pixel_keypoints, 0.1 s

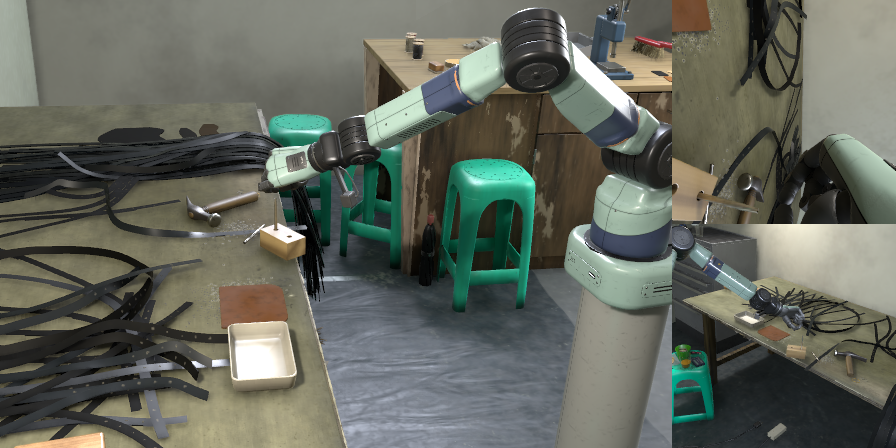R -120 -70 1669, -29 29 91, -94 9 -33, 0, tips 17 38 106, 19 53 108, 7 43 69, -10 41 61, -22 40 56. Camera 767, 3 -91 -41

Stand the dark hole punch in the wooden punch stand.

R450398511444443507432443506t500495500i499509500m500500504r500501502l500500502
